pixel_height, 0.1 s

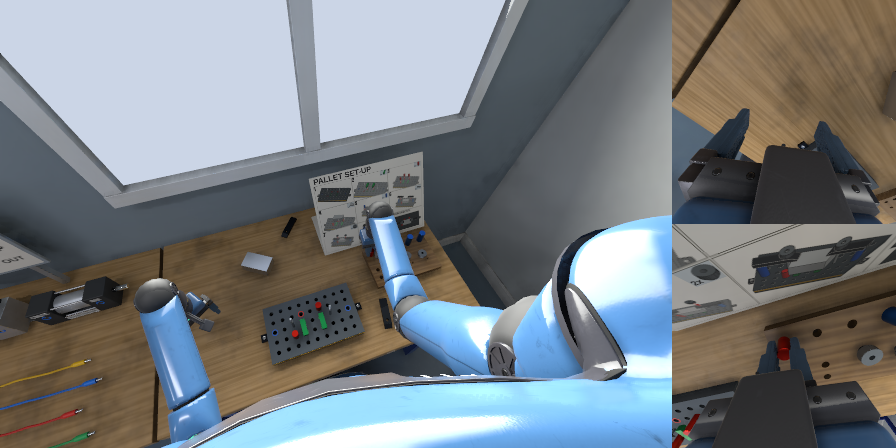R 129 853 479, 0 100 0, 97 0 23, 19. L -378 777 202, 0 100 0, 57 0 82, 94. Base. Camera 901, 0 82 57, 100 0 0

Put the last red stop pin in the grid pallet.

R370248068500500500481 L200324124
